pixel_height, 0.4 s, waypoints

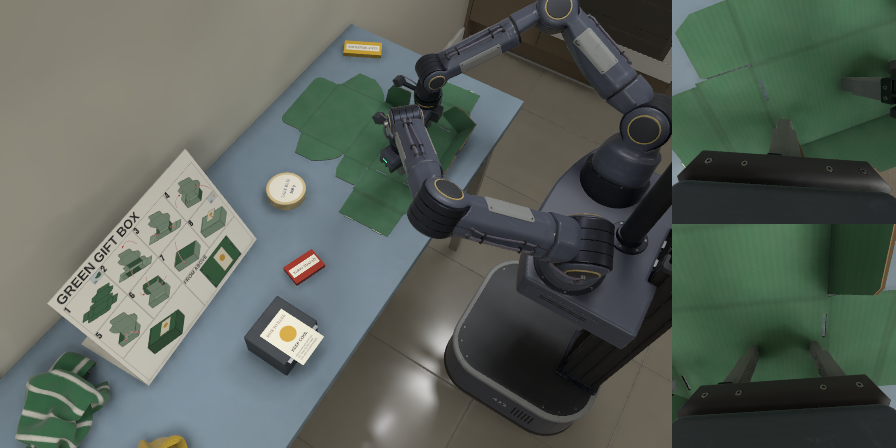R 234 1269 1090, 0 100 0, 52 0 86, 74. L 171 1244 944, 6 99 14, 80 -13 58, 0. Base. Camera 1284, 0 85 53, 100 0 0

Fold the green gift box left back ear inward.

R419134002500500500499 L360171038488469502501 B500500500
